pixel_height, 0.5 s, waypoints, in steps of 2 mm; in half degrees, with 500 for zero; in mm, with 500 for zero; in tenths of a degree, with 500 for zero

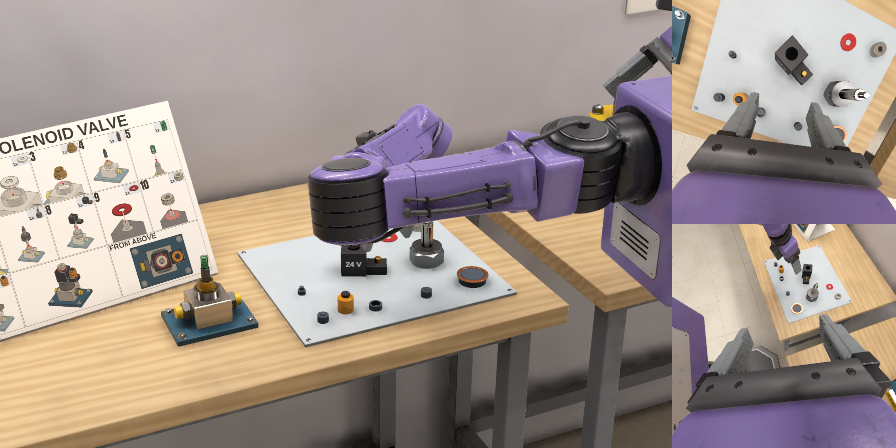R 420 609 1548, -74 67 -5, -18 -14 97, 94. L 64 828 1560, -23 92 31, 82 1 57, 67. Base. Camera 1782, -1 46 89, 100 2 0

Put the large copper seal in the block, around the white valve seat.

R627102587 L472247454497520497500 B500500500
